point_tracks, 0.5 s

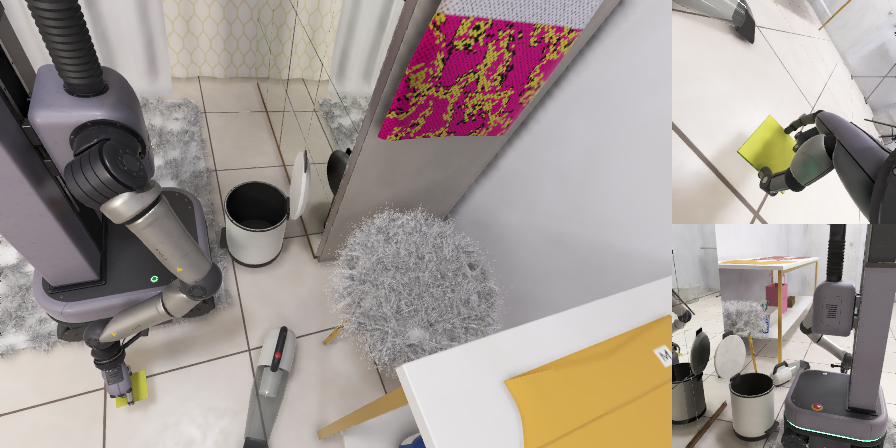R -552 435 912, -24 56 80, 38 81 -45, 38, tips 14 7 100, 13 79 102, 5 37 55, -9 35 49. Camera 1197, 23 -57 -79
0: (117.0, 376.3, 0.816)
1: (128.0, 374.2, 0.925)
2: (130.4, 396.5, 0.899)
3: (0.014, 0.007, 0.100)
4: (0.013, 0.079, 0.102)
5: (0.005, 0.037, 0.055)
6: (-0.009, 0.035, 0.049)

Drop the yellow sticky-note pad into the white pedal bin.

0: (116.6, 375.6, 0.813)
1: (128.1, 376.5, 0.918)
2: (129.9, 392.7, 0.899)
3: (0.014, 0.033, 0.091)
4: (0.016, 0.044, 0.095)
5: (0.005, 0.038, 0.055)
6: (-0.009, 0.035, 0.048)
